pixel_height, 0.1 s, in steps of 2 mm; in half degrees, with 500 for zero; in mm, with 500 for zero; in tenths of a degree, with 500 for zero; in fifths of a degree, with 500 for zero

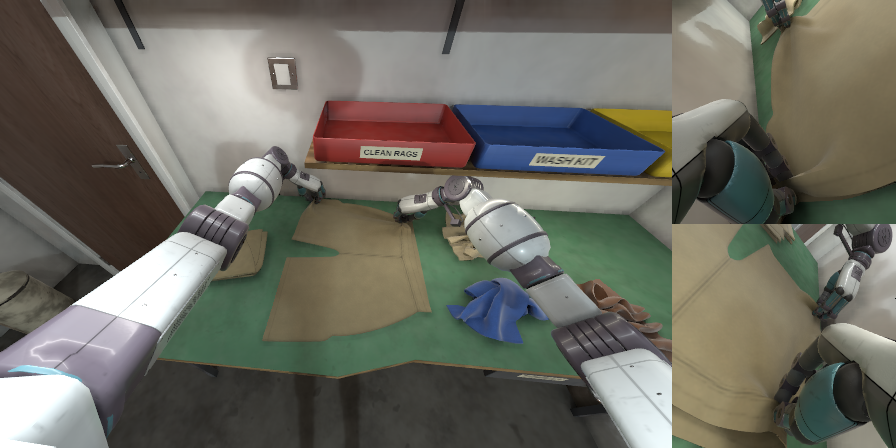R 273 615 626, 5 94 33, -97 -4 26, 0, tips 24 60 151, 29 79 153, 7 54 151. L -102 647 785, 7 97 23, -100 6 2, 0, tips 22 -51 150, 29 -71 153, 6 -69 153. Base. Head 6 46. Camera 1469, 0 71 70, 100 0 0

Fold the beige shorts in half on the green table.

R405219426500500500501t502524487i500482494m500496498 L312200409500500501500t503477490i500521492m500509497
